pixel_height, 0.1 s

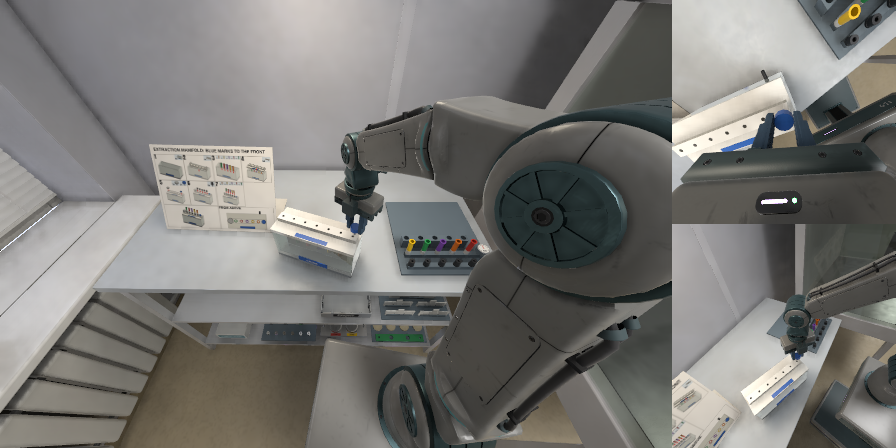R 53 450 403, 0 100 0, 78 0 -63, 26. Base. Camera 641, 0 74 68, 100 0 0

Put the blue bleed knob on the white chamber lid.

R353226188500500501474 B500500500
